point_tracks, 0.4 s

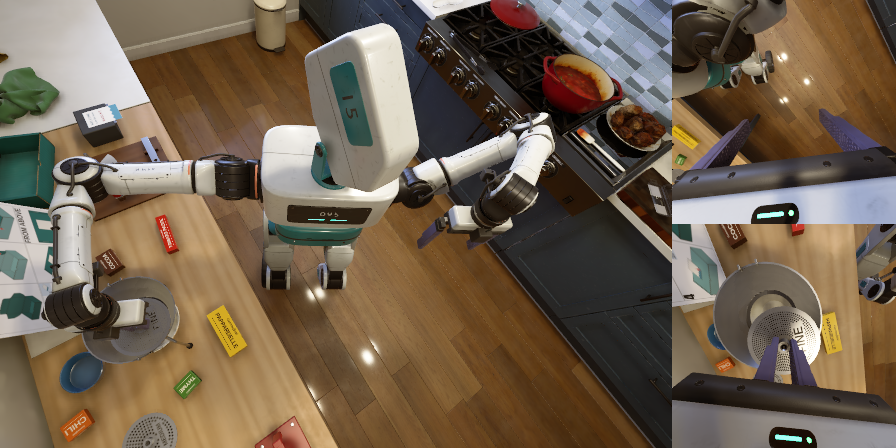R -482 246 760, -15 42 90, 98 -7 20, 20. L 286 51 807, -16 41 90, 99 3 16, 128. Base. Camera 1089, 16 -41 -90
0: (113.0, 316.5, 0.652)
1: (128.0, 324.8, 0.756)
2: (146.2, 322.6, 0.763)
10: (471.2, 223.6, 0.699)
11: (471.7, 243.1, 0.819)
12: (418.6, 242.0, 0.795)
base: (0.000, 0.000, 0.000)

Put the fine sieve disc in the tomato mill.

0: (111.4, 310.8, 0.713)
1: (129.3, 318.6, 0.819)
2: (137.7, 317.5, 0.823)
10: (471.2, 223.6, 0.699)
11: (471.8, 243.2, 0.819)
12: (418.7, 242.1, 0.795)
